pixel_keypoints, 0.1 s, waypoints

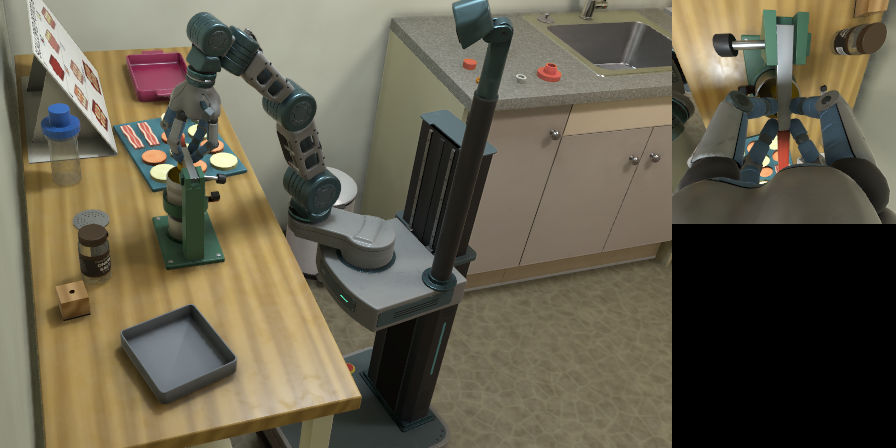R -319 -154 1616, -27 84 48, -88 -41 22, 23, tips 0 -21 157, 22 0 157, 0 21 158, -22 0 158. Base. Camera 2173, 11 -79 -60

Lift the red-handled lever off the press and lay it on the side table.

R360310498355391499344384497t500521488i468500480m500466478r534500478 B501500500
